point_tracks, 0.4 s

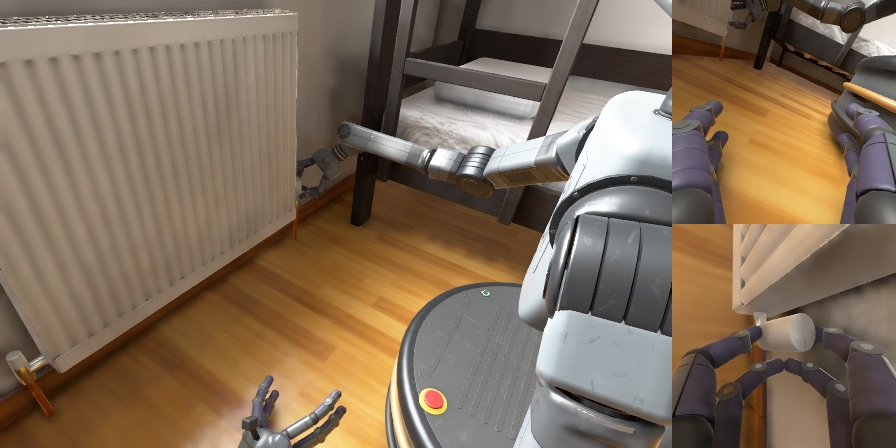R -133 -134 1339, -76 56 33, -60 -80 -2, 52, tips 24 -36 176, 22 36 177, -22 8 169, -22 -9 169. L -74 376 816, 44 -41 80, 87 -4 -50, 151, tips 22 88 176, 22 -88 176, -22 -88 176, -22 88 176. Camera 862, 7 -83 -56
0: (323.0, 164.8, 1.299)
1: (304.0, 193.5, 1.340)
2: (291.8, 177.3, 1.339)
3: (0.024, -0.036, 0.176)
4: (0.022, 0.036, 0.177)
5: (-0.022, 0.008, 0.169)
6: (-0.022, -0.009, 0.169)
10: (269.1, 444.5, 0.720)
11: (335.3, 403.8, 0.773)
12: (270.5, 388.5, 0.858)
13: (0.022, 0.088, 0.176)
14: (0.022, -0.088, 0.176)
15: (-0.022, -0.088, 0.176)
16: (-0.022, 0.088, 0.176)

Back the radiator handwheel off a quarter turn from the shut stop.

0: (324.1, 162.5, 1.282)
1: (306.3, 193.7, 1.329)
2: (291.0, 169.5, 1.332)
3: (0.022, -0.053, 0.176)
4: (0.022, 0.052, 0.176)
5: (-0.022, 0.040, 0.174)
6: (-0.022, -0.040, 0.174)
10: (269.1, 444.6, 0.720)
11: (335.3, 403.9, 0.773)
12: (270.5, 388.6, 0.858)
